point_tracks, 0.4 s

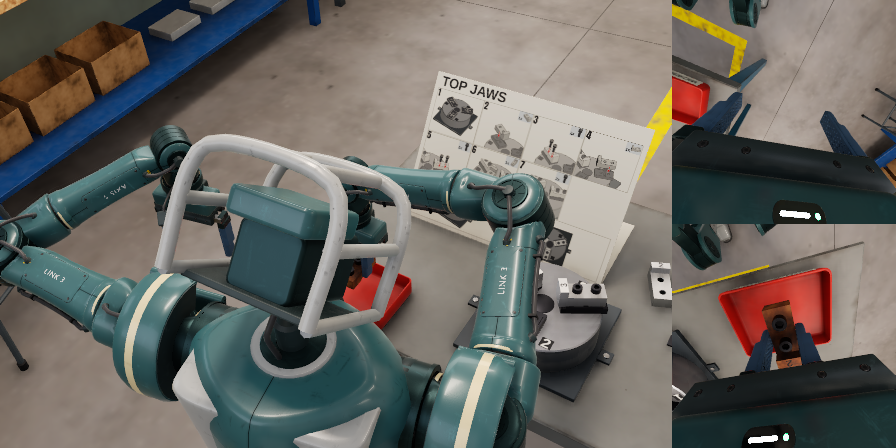R 39 76 1340, 8 72 69, -82 -35 46, 32. L -244 31 1316, 9 73 68, -91 -21 35, 110. Base. Camera 1054, -9 -72 -68
0: (351.9, 217.5, 1.256)
1: (368.2, 269.9, 1.328)
2: (344.7, 259.4, 1.351)
10: (184.2, 189.6, 1.235)
11: (169.4, 232.3, 1.339)
12: (230.8, 248.0, 1.294)
base: (0.000, 0.000, 0.000)

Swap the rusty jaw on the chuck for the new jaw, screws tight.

0: (348.8, 229.6, 1.268)
1: (358.4, 277.8, 1.346)
2: (349.5, 273.8, 1.355)
10: (184.1, 189.7, 1.234)
11: (169.4, 232.4, 1.338)
12: (230.7, 248.1, 1.294)
